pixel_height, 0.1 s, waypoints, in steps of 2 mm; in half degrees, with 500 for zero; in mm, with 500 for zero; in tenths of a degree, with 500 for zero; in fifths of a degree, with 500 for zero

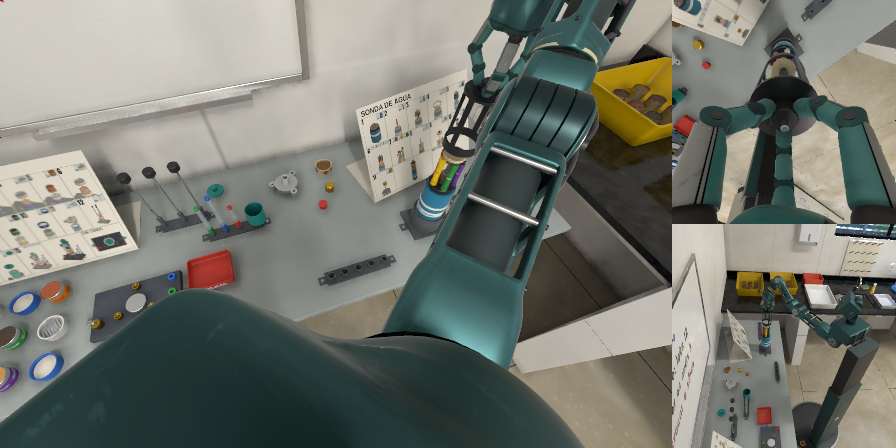R 283 307 508, -1 100 0, 65 1 -76, 23, tips 0 -19 152, 18 10 152, -18 10 152. Base. Head 43 57. Camera 1593, 0 84 54, 100 0 0

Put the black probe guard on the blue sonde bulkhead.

R488081644500500500486t500516492i480489489m521488488 B500500500 E497500
